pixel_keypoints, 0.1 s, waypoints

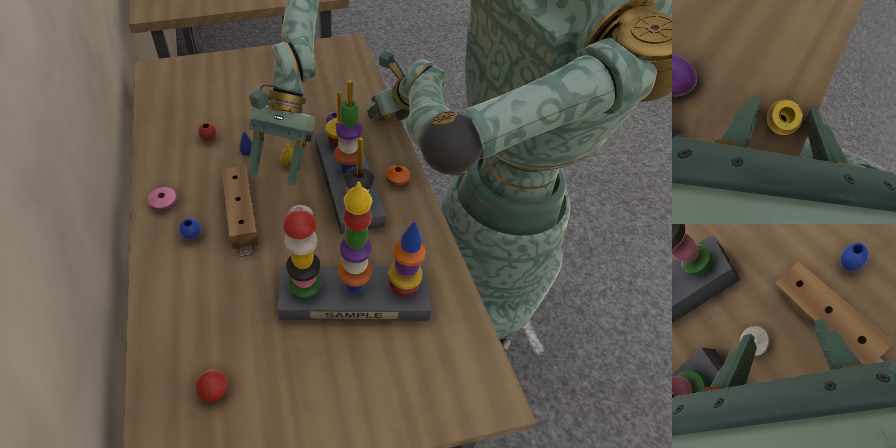R -120 -96 1013, -21 95 21, -94 -25 23, 68. L 112 -269 1242, -29 3 96, 89 -36 29, 54. Base. Camera 826, 0 -62 -78

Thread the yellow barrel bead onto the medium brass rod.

R448330499458432500416416500 L568307500556322497537332502 B500500500
